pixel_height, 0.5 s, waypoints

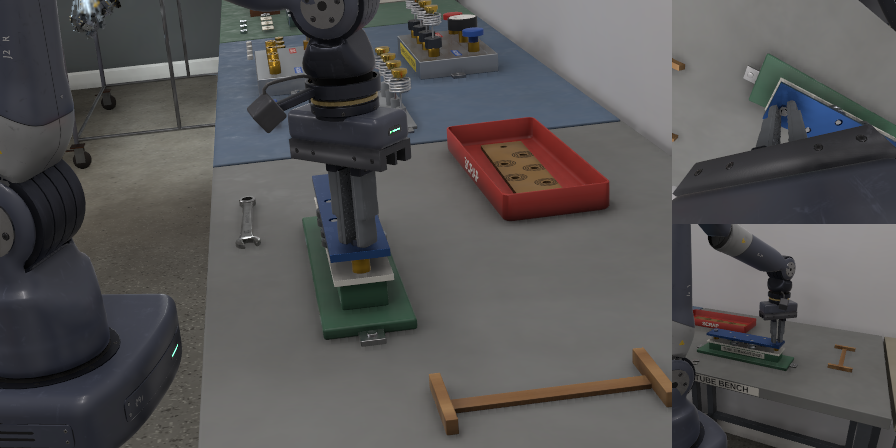R -13 367 1005, 0 100 0, -76 0 65, 12. Base. Camera 454, -3 34 94, 100 9 0

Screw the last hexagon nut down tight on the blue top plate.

R356230087501620500488 B500500500
